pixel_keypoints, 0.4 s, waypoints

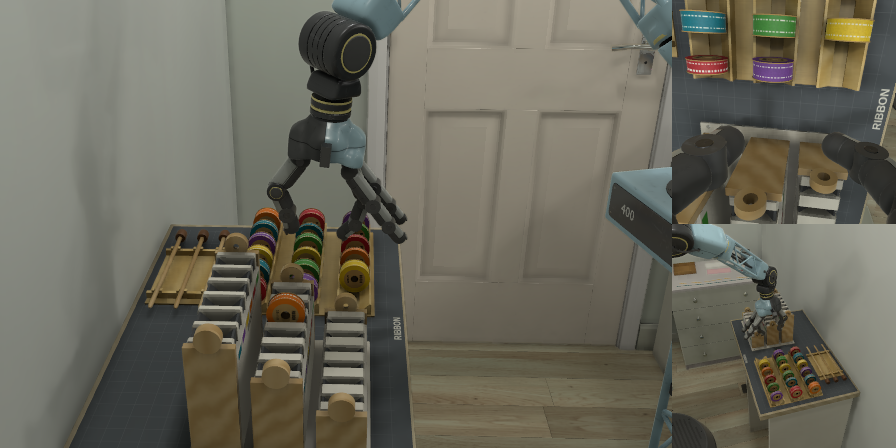R -27 0 1260, -10 89 44, 99 11 2, 57, tips 0 -41 175, 30 124 157, 0 39 178, -30 122 159. Base. Camera 727, 0 -90 -44

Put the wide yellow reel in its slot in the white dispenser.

R519441590494538588542539585t500500500i500500500m500500500r500503497 B500500500
